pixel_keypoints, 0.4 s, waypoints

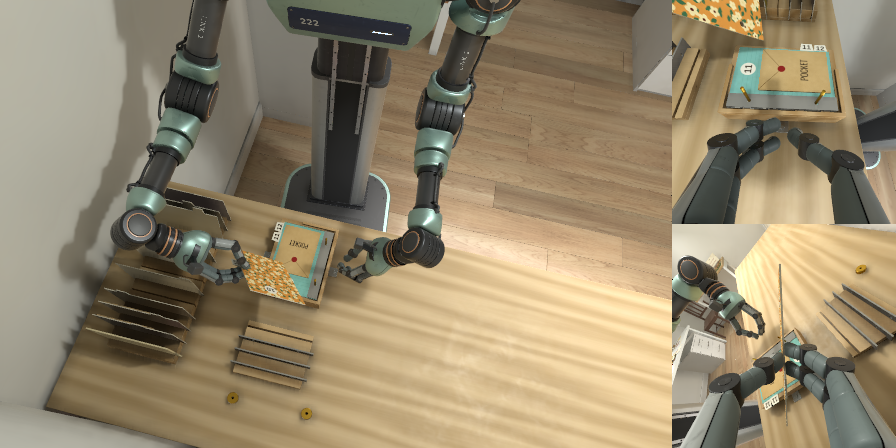R -200 93 1100, 78 35 51, -51 84 20, 0, tips 0 -7 144, 12 6 146, -12 6 146. L 28 92 1239, -63 19 75, 24 -87 42, 7, tips 0 12 145, 12 -12 147, -12 -11 147. Base. Camera 1245, 5 -42 -90

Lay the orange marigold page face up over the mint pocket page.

R369511557422534540417543547t500521488i500484492m500483492 L546546500t500500500i500500500m500500500 B500500500
